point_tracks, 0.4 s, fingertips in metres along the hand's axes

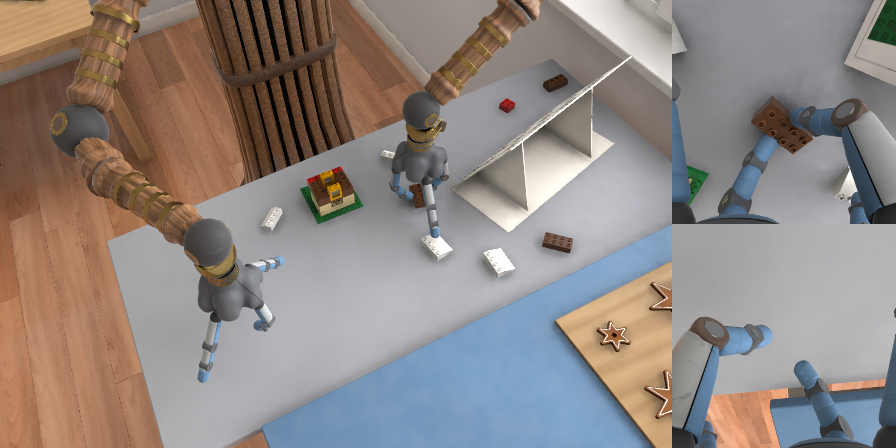R -189 196 1212, 10 59 80, 88 32 -34, 41, tips 0 -31 179, 144 0 159, 0 30 178, -146 0 158. L 211 -80 1488, 9 59 80, 98 -21 4, 25, tips 0 22 178, 137 0 165, 0 -23 178, -140 0 163. Base. Camera 1197, -9 -58 -81
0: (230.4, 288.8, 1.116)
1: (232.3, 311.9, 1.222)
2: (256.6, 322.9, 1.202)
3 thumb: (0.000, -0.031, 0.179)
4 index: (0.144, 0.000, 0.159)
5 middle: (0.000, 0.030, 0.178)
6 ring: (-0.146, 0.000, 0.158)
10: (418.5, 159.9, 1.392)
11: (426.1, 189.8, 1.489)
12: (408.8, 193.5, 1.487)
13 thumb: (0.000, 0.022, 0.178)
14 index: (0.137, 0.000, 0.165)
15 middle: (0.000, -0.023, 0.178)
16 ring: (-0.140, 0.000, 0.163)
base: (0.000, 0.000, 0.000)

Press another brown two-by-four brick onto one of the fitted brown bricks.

0: (230.4, 288.8, 1.115)
1: (232.4, 311.9, 1.222)
2: (256.7, 322.9, 1.202)
4 index: (0.147, 0.000, 0.157)
5 middle: (0.000, 0.029, 0.178)
10: (408.6, 149.8, 1.367)
11: (414.0, 181.4, 1.465)
12: (402.4, 184.2, 1.463)
13 thumb: (0.000, 0.005, 0.168)
14 index: (0.125, 0.000, 0.173)
15 middle: (0.000, 0.002, 0.163)
16 ring: (-0.127, 0.000, 0.171)
